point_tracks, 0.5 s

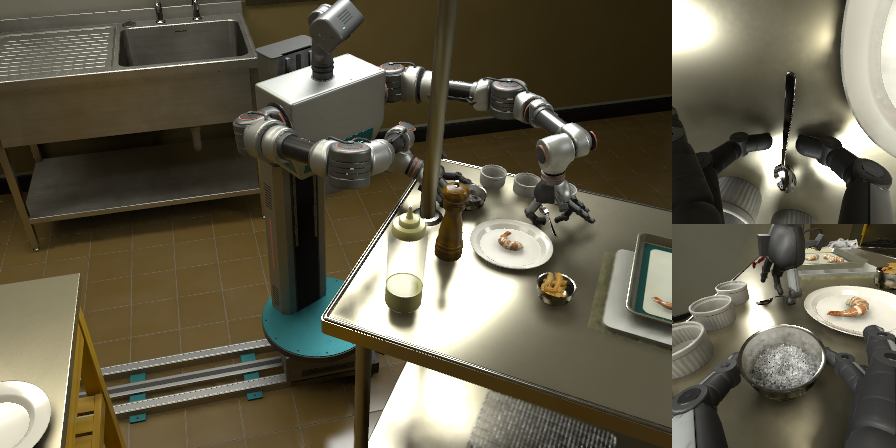R 368 -83 1823, 88 45 -12, -38 53 -76, 76, tips 0 -49 145, 23 85 142, 0 44 147, -23 84 142. L 583 -3 1772, 16 77 62, -99 13 9, 21, tips 0 20 128, 23 -102 129, 0 -19 130, -23 -101 130. Base. Camera 1058, 0 -80 -60
0: (427.7, 174.2, 1.838)
1: (470.1, 184.9, 1.860)
2: (462.5, 201.8, 1.787)
3: (0.000, -0.049, 0.145)
4: (0.023, 0.085, 0.142)
5: (0.000, 0.044, 0.147)
6: (-0.023, 0.084, 0.142)
10: (551.2, 186.4, 1.698)
11: (541.5, 222.8, 1.774)
12: (556.9, 220.9, 1.770)
13: (0.000, 0.020, 0.128)
14: (0.023, -0.102, 0.129)
15: (0.000, -0.019, 0.130)
16: (-0.023, -0.101, 0.130)
base: (0.000, 0.000, 0.000)

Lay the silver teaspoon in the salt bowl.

0: (427.7, 174.2, 1.838)
1: (469.5, 186.2, 1.854)
2: (463.1, 200.5, 1.793)
3: (0.000, -0.044, 0.145)
5: (0.000, 0.036, 0.147)
6: (-0.023, 0.085, 0.141)
10: (553.7, 185.9, 1.697)
11: (540.1, 222.3, 1.773)
12: (555.5, 221.4, 1.771)
13: (0.000, 0.021, 0.129)
14: (0.023, -0.103, 0.128)
15: (0.000, -0.018, 0.130)
16: (-0.023, -0.102, 0.129)
